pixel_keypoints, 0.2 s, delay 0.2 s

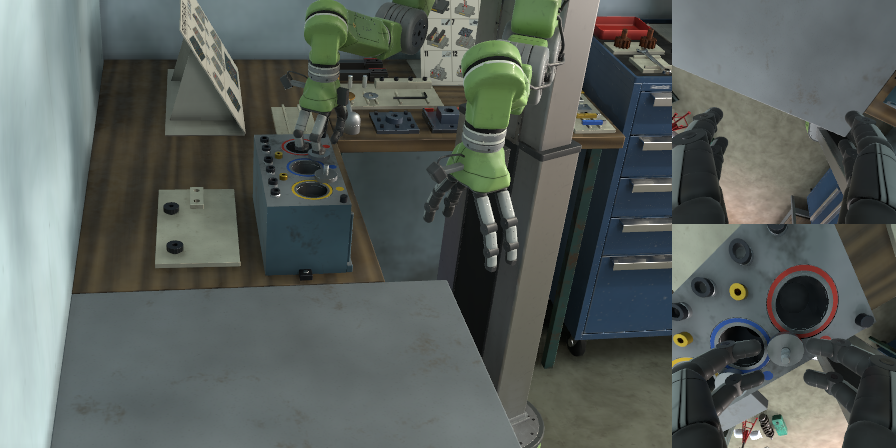R -33 -153 1914, -6 86 51, 42 -44 79, 42, tips 18 -29 131, 18 29 131, -18 28 130, -18 -29 131. L 196 16 1422, -6 86 51, -52 -46 72, 126, tips 18 74 147, 18 -74 147, -18 -74 147, -18 74 147. Base. Camera 1017, 6 -86 -51

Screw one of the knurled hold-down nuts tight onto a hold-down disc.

R477283477466379476481360480t500499500i500500500m500500500r500499500 L642407500 B500500500
